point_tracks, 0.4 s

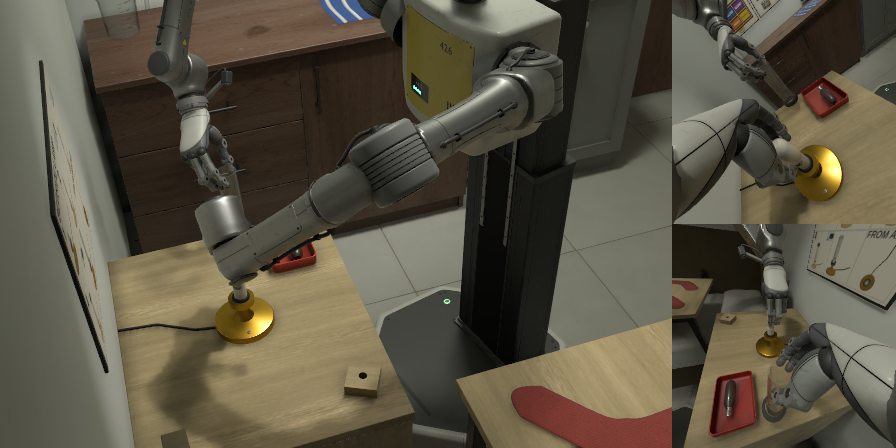R -229 -100 1747, 50 74 45, -29 63 -72, 34, tips 14 25 134, 26 75 135, 7 75 135, -11 46 61. L -190 84 1589, 6 77 64, 29 60 -75, 38, tips 14 -23 134, 25 -77 135, 7 -78 135, -11 -44 71. Base. Camera 1228, -5 -76 -64
0: (192.0, 129.6, 1.693)
1: (229.8, 167.6, 1.767)
2: (219.9, 182.9, 1.728)
3: (0.014, 0.025, 0.134)
4: (0.026, 0.075, 0.135)
5: (0.007, 0.075, 0.135)
6: (-0.011, 0.046, 0.061)
10: (225.7, 218.7, 1.512)
11: (237.9, 277.4, 1.567)
12: (231.8, 257.8, 1.611)
13: (0.014, -0.023, 0.134)
14: (0.025, -0.077, 0.135)
15: (0.007, -0.078, 0.135)
16: (-0.011, -0.044, 0.071)
base: (0.000, 0.000, 0.000)

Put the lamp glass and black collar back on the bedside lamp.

0: (192.0, 129.4, 1.693)
1: (228.6, 169.5, 1.761)
2: (221.3, 180.7, 1.732)
3: (0.013, 0.047, 0.128)
4: (0.025, 0.064, 0.133)
5: (0.007, 0.065, 0.132)
6: (-0.011, 0.045, 0.061)
10: (226.3, 218.2, 1.513)
11: (248.6, 270.0, 1.581)
12: (221.3, 263.3, 1.599)
15: (0.007, -0.077, 0.135)
